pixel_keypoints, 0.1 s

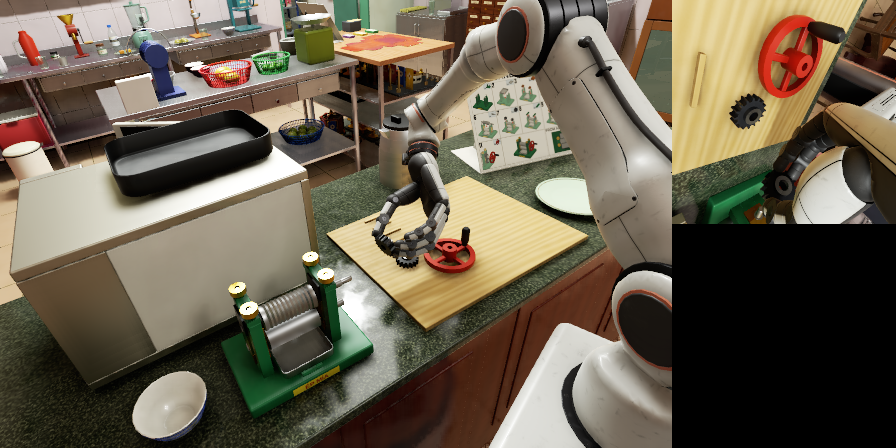R 113 34 855, -71 68 -20, 70 69 -18, 36, tips 22 39 176, 30 95 178, 5 96 179, -18 89 173, -39 92 155. Base. Camera 626, -9 -82 -56

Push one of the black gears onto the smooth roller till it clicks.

R585504460534540451547563446t502536488i499479494m501486495l500500500 B500500500
